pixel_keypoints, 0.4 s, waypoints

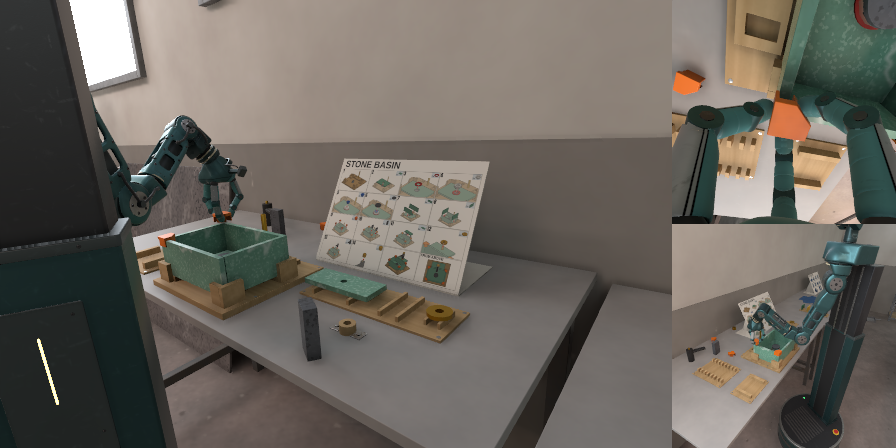R -313 -26 1088, 8 96 26, -84 20 -50, 24, tips 0 -18 151, 20 11 152, -18 10 151. Base. Camera 383, -7 -96 -26

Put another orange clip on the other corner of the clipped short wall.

R381426503393488500382492506t501525485i463478470m534485476 B500500500
